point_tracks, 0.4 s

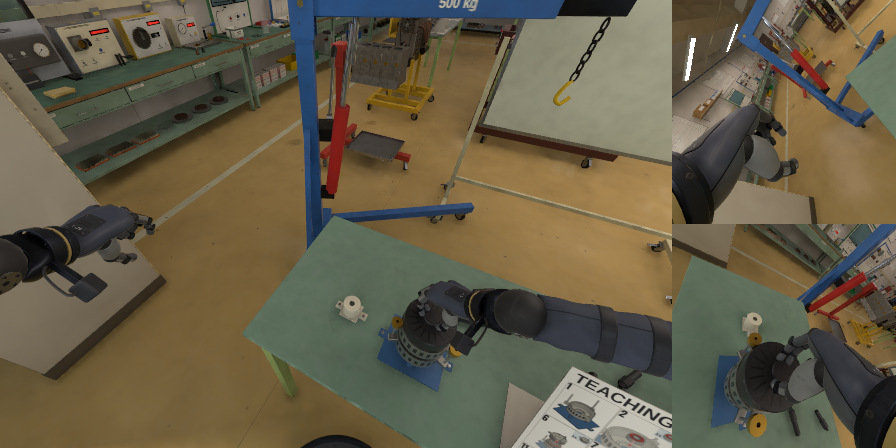R 222 216 616, 0 69 72, -53 -62 59, 30, tips 15 24 124, 24 68 125, 7 70 125, -10 43 56, -22 42 51. L -384 37 522, -14 37 92, -34 86 -39, 26, tips 15 -18 124, 15 -75 125, 6 -44 74, -10 -40 66, -21 -39 60. Base. Camera 1603, 0 -70 -72
0: (447.0, 290.0, 0.530)
1: (439.2, 325.4, 0.602)
2: (423.4, 307.7, 0.631)
3: (0.015, 0.024, 0.124)
4: (0.024, 0.068, 0.125)
5: (0.007, 0.070, 0.125)
6: (-0.010, 0.043, 0.056)
7: (-0.022, 0.042, 0.051)
10: (97.8, 218.7, 0.411)
11: (131.8, 252.6, 0.513)
12: (146.4, 231.9, 0.531)
13: (0.015, -0.018, 0.124)
14: (0.015, -0.075, 0.125)
15: (0.006, -0.044, 0.074)
16: (-0.010, -0.040, 0.066)
17: (-0.021, -0.039, 0.060)
base: (0.000, 0.000, 0.000)

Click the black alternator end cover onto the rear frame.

0: (445.5, 292.7, 0.537)
1: (435.6, 324.5, 0.614)
2: (424.7, 312.2, 0.634)
3: (0.016, 0.049, 0.116)
4: (0.022, 0.057, 0.122)
5: (0.006, 0.056, 0.120)
10: (97.8, 218.6, 0.411)
11: (131.8, 252.6, 0.513)
12: (146.4, 231.8, 0.531)
13: (0.015, -0.019, 0.124)
